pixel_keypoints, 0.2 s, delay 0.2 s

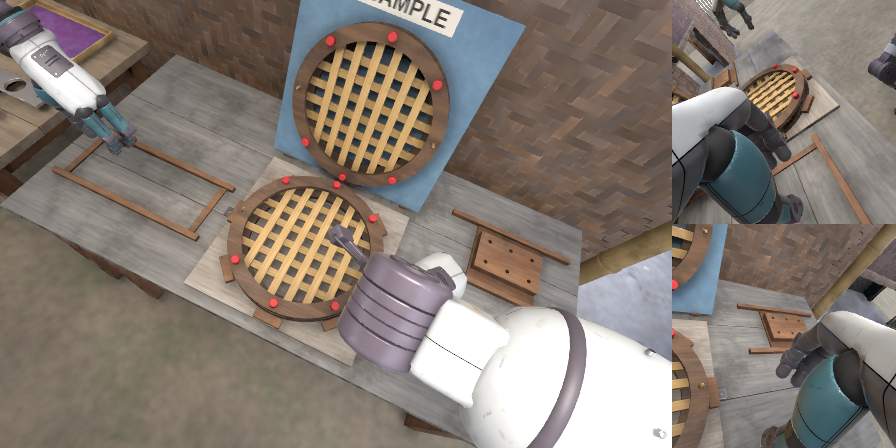R 117 119 546, -13 45 88, 88 -35 31, 60, tips 22 17 153, 34 98 155, 9 98 154. L -432 -162 622, -11 46 88, -89 -44 13, 42, tips 21 -26 153, 29 -89 154, 6 -89 155. Base. Camera 729, 13 -47 -87

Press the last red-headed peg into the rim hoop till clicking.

R601586482552636484590606483t500500500i500500500m500500500 L230288502253358502283380501t500500500i500501500m500500500 B500500500
